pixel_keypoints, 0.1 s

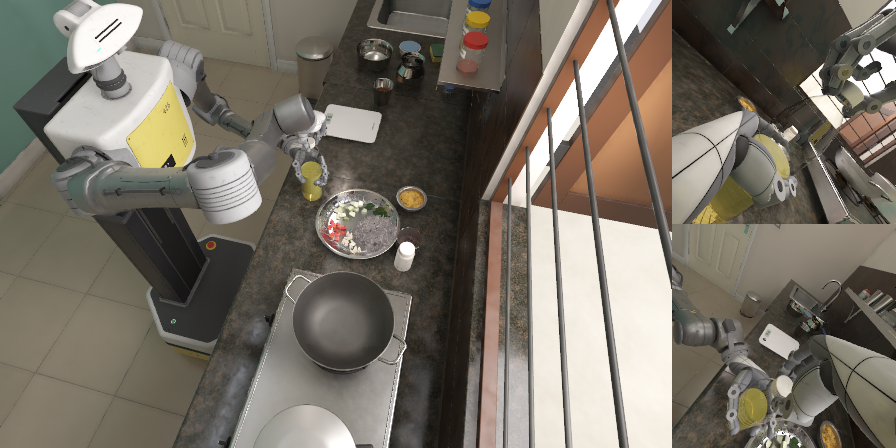R -75 -232 1181, -1 56 83, 34 -78 53, 21, tips 16 33 133, 26 72 136, 5 68 134, -11 44 67. L -80 -138 1266, 2 88 -47, -100 1 -2, 39, tips 15 -27 132, 25 -97 138, 7 -68 135, -12 -81 131. Camera 1094, 1 -56 -83

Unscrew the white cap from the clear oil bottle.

R471331499473384503474376495t506548473i496468486m500475488r500500497 L475388502467434502481433502t499476493i499508501m499509497
